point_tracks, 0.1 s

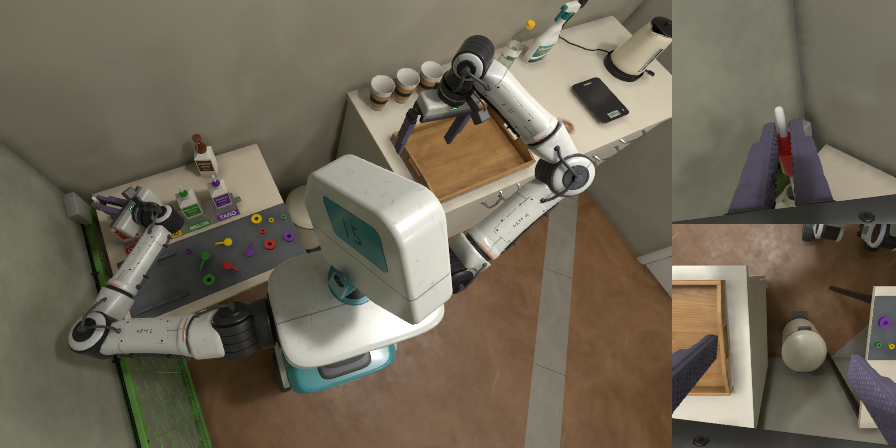R 221 -204 890, -12 39 91, -95 23 -22, 128. L -665 -59 1002, -91 -18 36, 33 -85 41, 13. Base. Camera 1231, 12 -39 -91
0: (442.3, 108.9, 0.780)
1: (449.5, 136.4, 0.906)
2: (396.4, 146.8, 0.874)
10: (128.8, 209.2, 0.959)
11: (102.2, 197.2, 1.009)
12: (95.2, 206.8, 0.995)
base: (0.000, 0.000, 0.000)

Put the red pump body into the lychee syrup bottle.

10: (134.3, 215.1, 0.992)
11: (108.0, 203.8, 1.041)
12: (102.2, 212.0, 1.030)
